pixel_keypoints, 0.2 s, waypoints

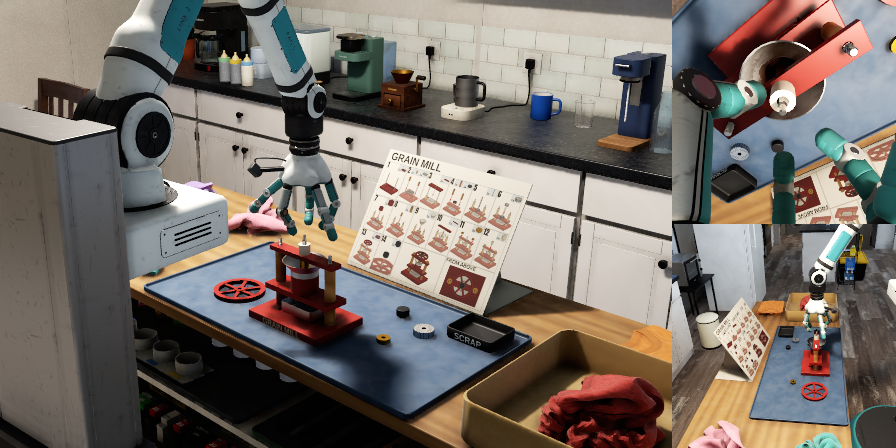R -61 0 1725, 0 94 34, 69 -25 68, 52, tips 0 -34 147, 113 -37 129, 20 27 147, -20 27 146, -112 -36 130. Base. Camera 804, 0 -94 -34

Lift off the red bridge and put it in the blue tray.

R468417501455510500482495503i499500502m500501500r500501501l498499498
